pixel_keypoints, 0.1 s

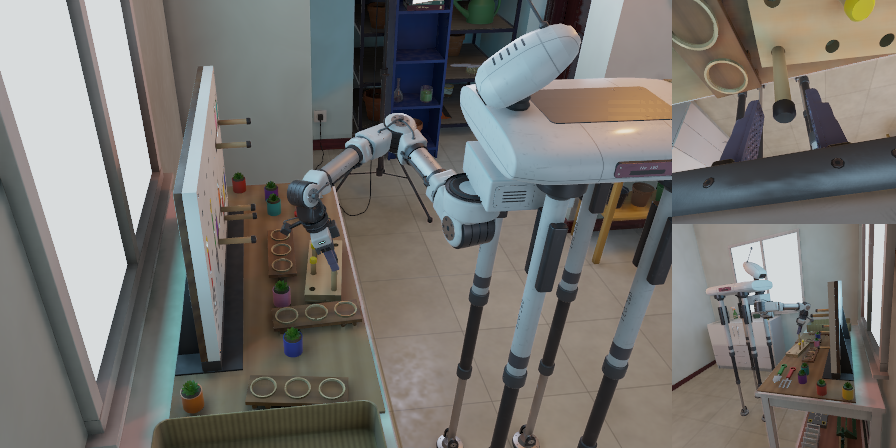R -7 97 1631, 32 77 56, -12 -55 83, 42. Base. Camera 1116, 0 -83 -55

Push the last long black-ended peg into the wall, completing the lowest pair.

R481504501497558512496550491 B500500500
